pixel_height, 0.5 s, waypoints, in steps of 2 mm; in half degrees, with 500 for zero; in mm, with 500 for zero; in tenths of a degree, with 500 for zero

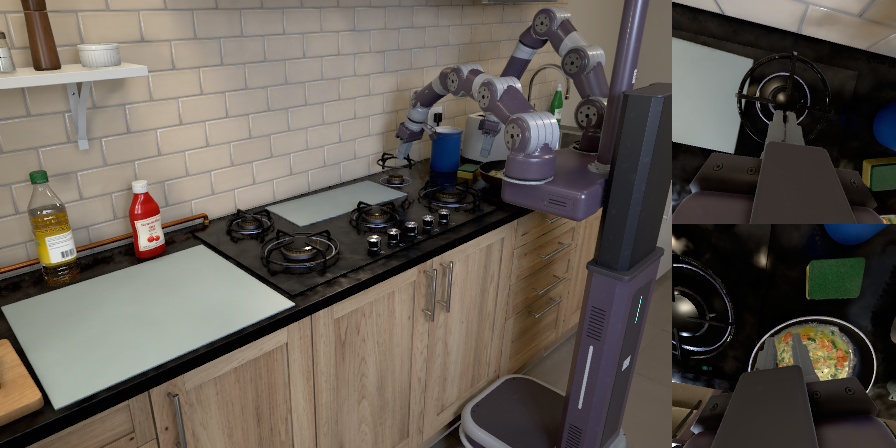R 532 490 1859, -16 98 8, 45 0 89, 24. L 232 499 1875, -25 93 28, 74 0 67, 6. Base. Camera 1523, -1 38 93, 100 2 0

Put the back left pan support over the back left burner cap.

R484152516500500500500 L400167489500501500494 B500500500
